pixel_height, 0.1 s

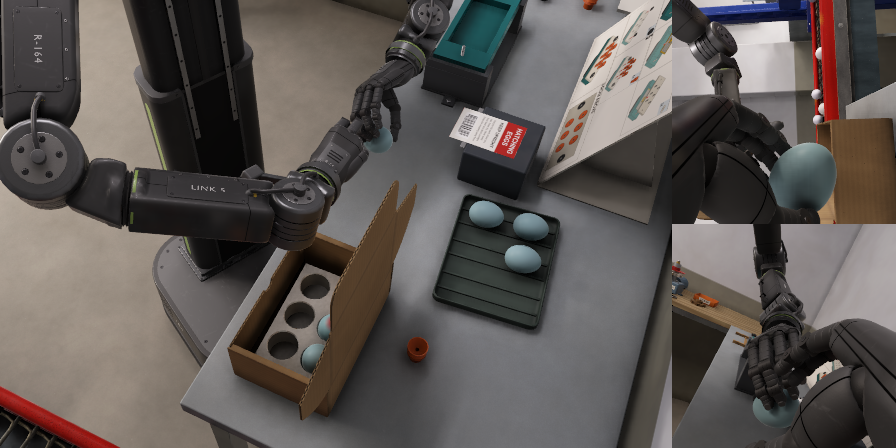R 4 801 702, 6 78 62, 55 -54 64, 54, tips 13 6 105, 20 72 105, 5 73 105, -8 34 55, -18 33 49. L 71 841 768, 9 55 -83, 88 34 32, 38, tips 13 -13 104, 18 -64 105, 3 -62 105, -10 -58 102, -23 -59 92. Base. Camera 989, 0 82 58, 100 0 0

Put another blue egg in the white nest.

R344122196521495501501t500500500i500500500m500500500r500500500l500500499 L358118158486517498484t501486498i500508499m500501500r500499500l500500500 B500500500
